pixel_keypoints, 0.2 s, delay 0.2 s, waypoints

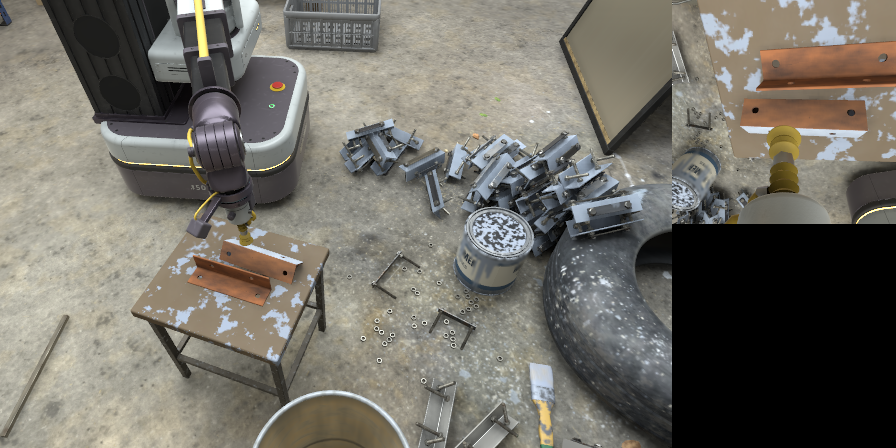R -157 30 834, 8 75 65, -98 -7 20, 40. Camera 1091, -1 -65 -76

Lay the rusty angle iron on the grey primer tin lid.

R371490508401562522370554519
